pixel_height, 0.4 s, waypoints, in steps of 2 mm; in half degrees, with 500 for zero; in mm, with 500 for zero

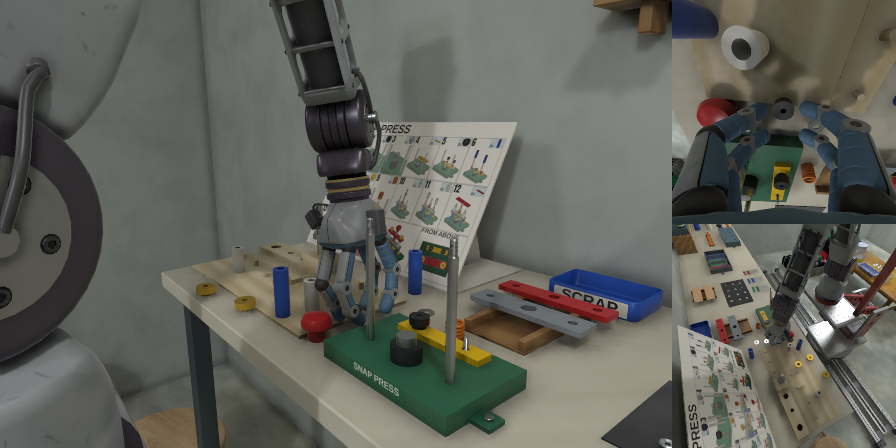R 30 259 614, 10 99 -10, 71 0 70, 35, tips 18 -26 147, 18 25 146, -18 26 146, -18 -25 146. Camera 1104, -1 22 97, 100 2 0

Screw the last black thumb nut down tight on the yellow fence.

R361307422500500500488t500507500i500494500m500494500r500505500
